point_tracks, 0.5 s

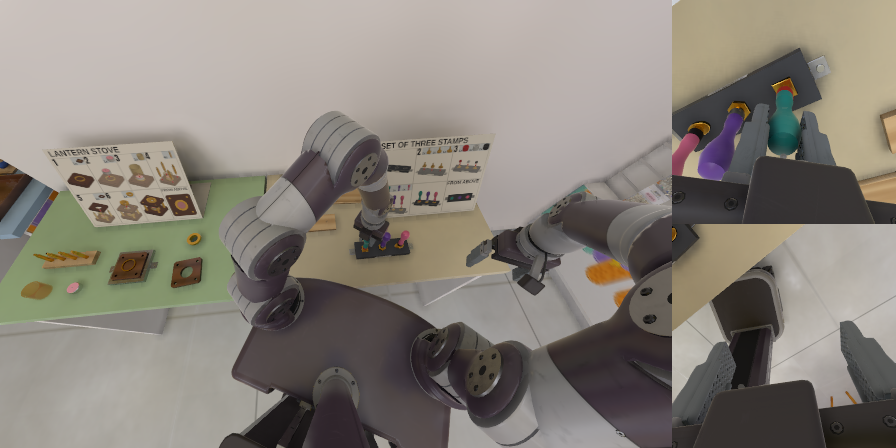R 373 102 529, 1 49 87, 94 28 -17, 94. L 107 52 763, 1 50 87, -85 -45 27, 27. Base. Camera 785, 0 -50 -87
0: (531.4, 245.4, 0.425)
1: (467.8, 258.5, 0.539)
2: (519.1, 273.8, 0.520)
10: (371.1, 220.4, 0.659)
11: (360.4, 235.1, 0.769)
12: (372.7, 241.6, 0.756)
base: (0.000, 0.000, 0.000)

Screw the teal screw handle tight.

0: (531.3, 245.4, 0.425)
1: (467.8, 258.5, 0.539)
2: (519.0, 273.8, 0.520)
10: (371.1, 220.3, 0.658)
11: (358.8, 234.1, 0.771)
12: (374.4, 242.7, 0.754)
